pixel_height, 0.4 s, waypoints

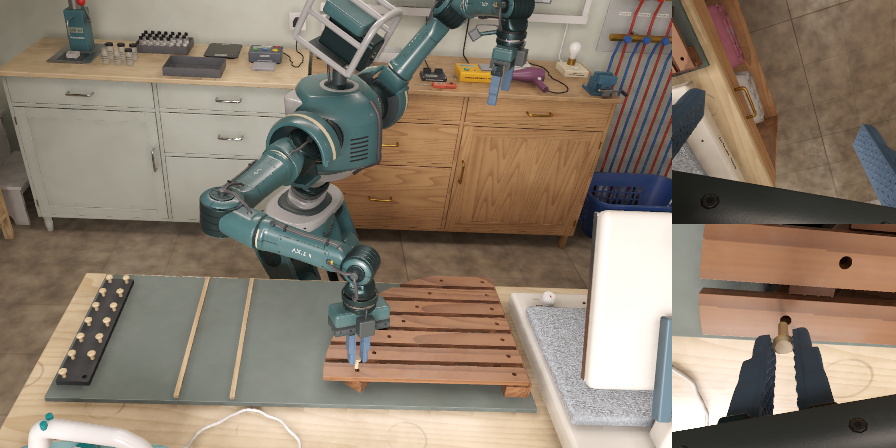R 88 857 832, 4 99 -13, 95 1 32, 15. L 430 501 1388, 0 100 0, 48 0 88, 110. Base. Camera 952, 3 55 84, 100 -5 0

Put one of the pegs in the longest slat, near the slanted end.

R358355094500500500485 L498092451500500501500 B500500501
